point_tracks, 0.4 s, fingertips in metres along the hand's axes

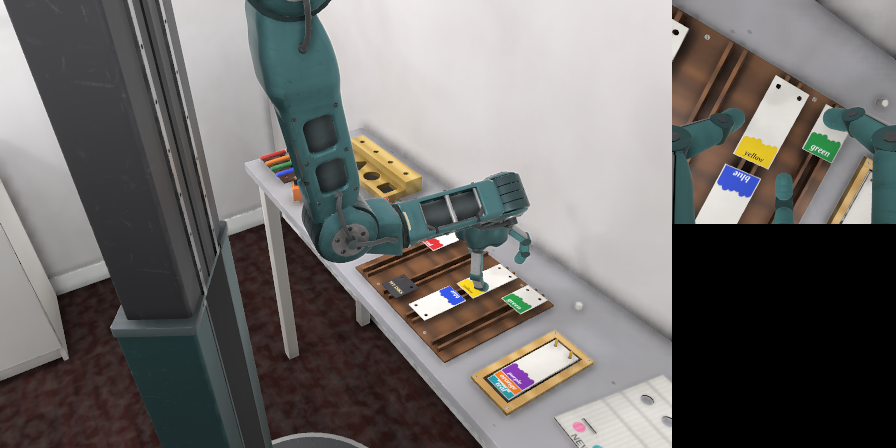R 297 75 1044, 33 65 68, 49 50 -72, 83, tips 0 -50 152, 43 25 153, -43 25 153. Base. Camera 752, -5 -81 -58
0: (481.4, 220.9, 0.962)
1: (472.7, 248.0, 1.081)
2: (510.3, 277.8, 1.007)
3 thumb: (0.000, -0.050, 0.152)
4 index: (0.043, 0.025, 0.153)
5 middle: (-0.043, 0.025, 0.153)
base: (0.000, 0.000, 0.000)

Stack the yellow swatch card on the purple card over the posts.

0: (485.8, 221.7, 0.969)
1: (473.0, 250.6, 1.086)
2: (510.6, 280.8, 1.012)
5 middle: (-0.044, 0.025, 0.153)
